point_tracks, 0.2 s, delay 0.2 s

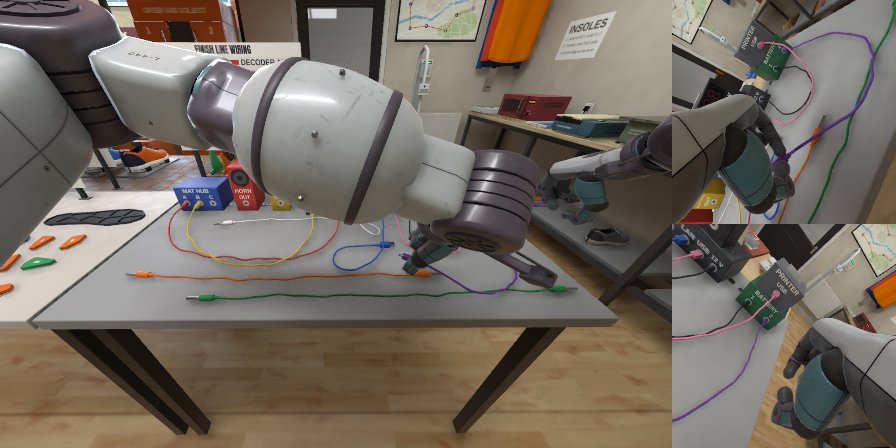R 500 -24 499, 26 75 61, 0 -63 78, 5, tips 24 40 133, 26 77 136, 9 54 93. L 153 74 462, -30 65 69, -47 53 -71, 0, tips 24 -43 133, 27 -72 136, 9 -55 79. Base. Head 0 33. Camera 398, 0 -84 -55
0: (581.5, 163.0, 0.426)
1: (564.1, 215.6, 0.489)
2: (555.2, 209.0, 0.509)
3: (0.024, 0.040, 0.133)
4: (0.026, 0.077, 0.136)
5: (0.009, 0.054, 0.093)
10: (447.2, 220.6, 0.379)
11: (408.1, 262.1, 0.455)
12: (410.3, 255.9, 0.469)
13: (0.024, -0.043, 0.133)
14: (0.027, -0.072, 0.136)
15: (0.009, -0.055, 0.079)
base: (0.000, 0.000, 0.000)
head: (0.000, 0.577)

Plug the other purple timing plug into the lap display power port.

0: (581.4, 163.1, 0.427)
1: (564.0, 215.7, 0.489)
2: (555.1, 209.0, 0.509)
5: (0.009, 0.054, 0.092)
10: (444.5, 190.4, 0.392)
11: (409.2, 233.6, 0.476)
12: (414.0, 229.5, 0.487)
13: (0.025, -0.051, 0.129)
14: (0.028, -0.063, 0.132)
15: (0.009, -0.055, 0.078)
